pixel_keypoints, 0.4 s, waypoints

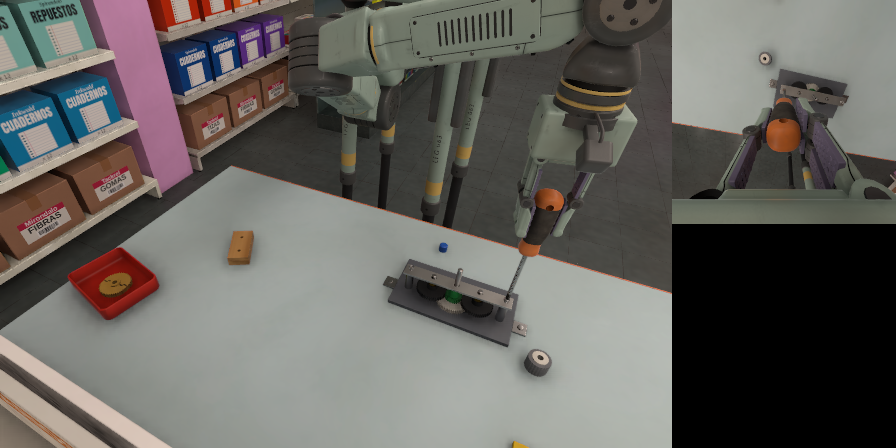R 259 -7 498, 1 78 62, -96 -16 21, 29. Base. Camera 520, 0 -78 -63

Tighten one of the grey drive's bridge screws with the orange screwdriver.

R736360503705498498695484507
